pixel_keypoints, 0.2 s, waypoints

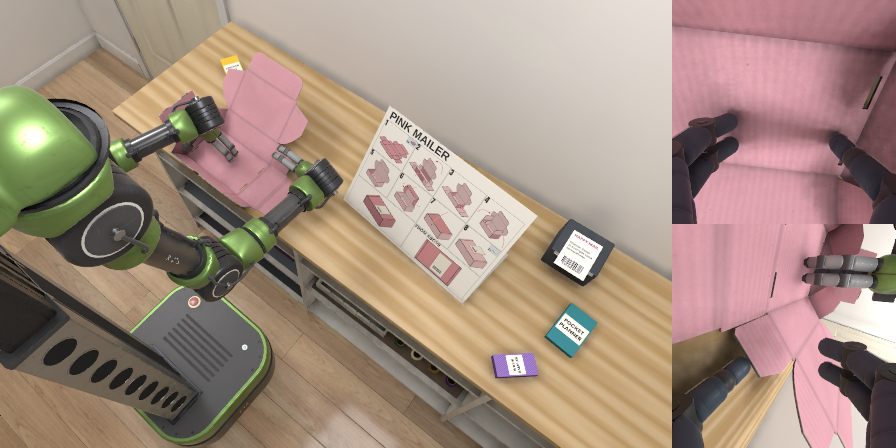R -137 -177 1297, -63 -44 64, -49 -41 -77, 59, tips 0 -39 146, 12 38 146, -12 38 146. L -339 -223 1358, 15 35 93, -77 -55 33, 80, tips 0 49 145, 12 -48 146, -12 -48 147. Base. Camera 1117, 0 -47 -88

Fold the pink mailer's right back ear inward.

R471425510454413511436389507t500500500i500500500m500500500 L368356509372376509397403507t500501500i500500500m500500500 B500500500
